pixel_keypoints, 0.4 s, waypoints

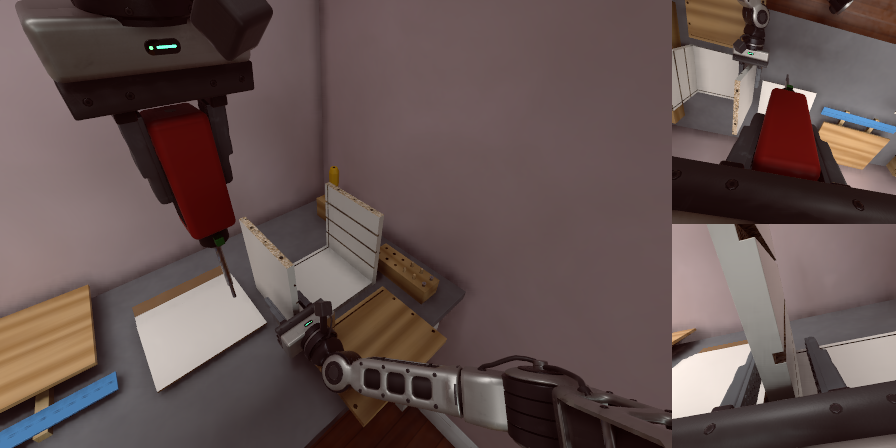R -121 159 628, -64 -46 61, 76 -40 50, 45. L -126 -42 253, -10 70 70, -76 40 -51, 42. Base. Head -10 38. Camera 1353, 0 -79 -61

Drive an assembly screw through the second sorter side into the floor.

R496694439445644444471618448 L305174494325440507385414487
